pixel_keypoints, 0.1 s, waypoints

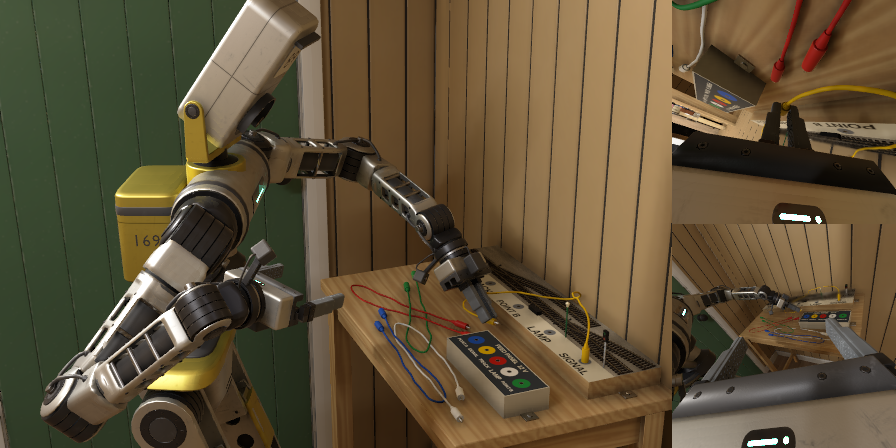R -45 92 1442, 62 -12 78, 76 33 -56, 110. L 289 174 1857, 45 85 -27, 66 -11 74, 11. Base. Camera 872, -3 -94 -35

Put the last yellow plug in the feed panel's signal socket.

R413612500 L621538493650620491648620493 B500500500
